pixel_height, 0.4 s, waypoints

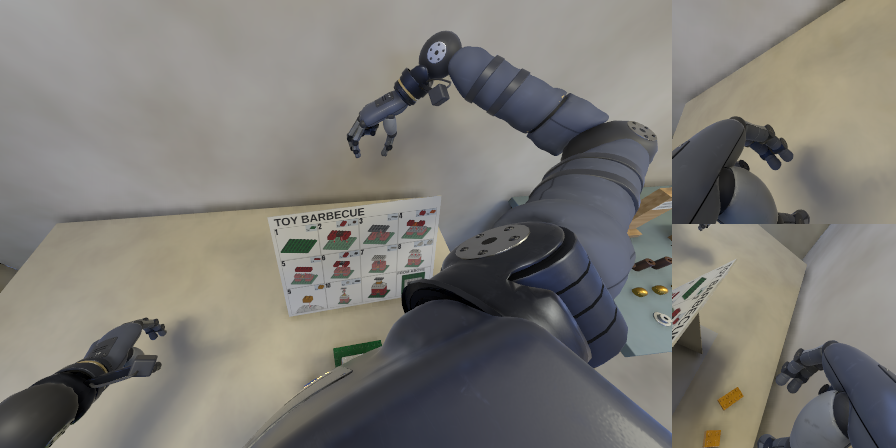R 89 342 485, 0 100 -1, -100 0 0, 51, tips 15 14 124, 23 80 125, 6 80 125, -10 41 65, -22 39 60. L -382 543 72, 0 100 -1, 40 -1 -92, 50, tips 15 -14 124, 24 -79 125, 6 -79 125, -10 -41 66, -21 -39 59. Base. Head -37 53. Camera 662, 0 80 60, 100 0 0

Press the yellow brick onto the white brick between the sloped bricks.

R372150322500500500501t500499500i500500500m500500500r500500500l501500500 L155349122500500500501t500500500r500500500l500500500 B500500500 E501500
